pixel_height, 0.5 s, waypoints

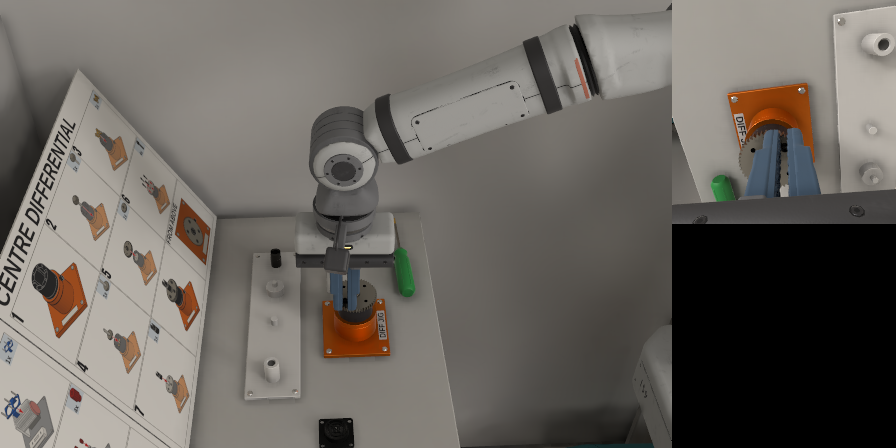R -2 715 690, -1 100 0, -100 -1 1, 6. Base. Camera 794, -1 65 76, 100 2 0

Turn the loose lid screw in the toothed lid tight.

R339295078499633500494
